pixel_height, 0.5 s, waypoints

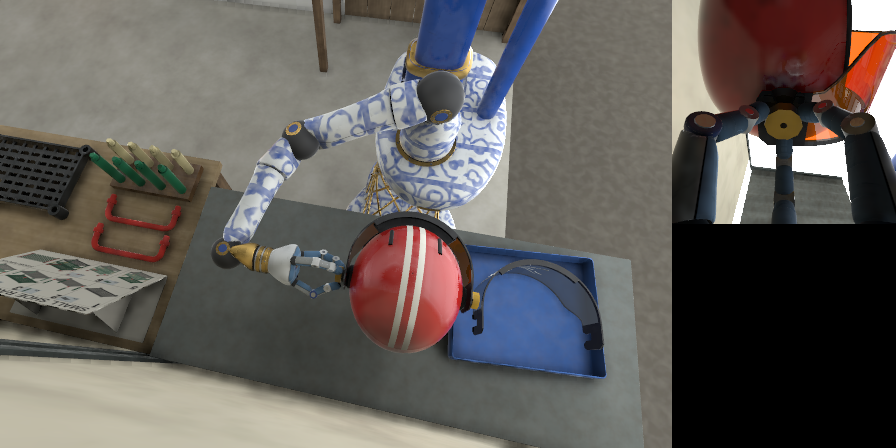R -35 806 201, 98 -1 -20, 18 -46 87, 31, tips 0 -25 146, 20 11 146, -19 11 146. Base. Camera 1012, -4 93 37, 100 4 0

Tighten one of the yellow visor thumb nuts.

R335272205604500479482t500528484i467481475m532481476 B500500500
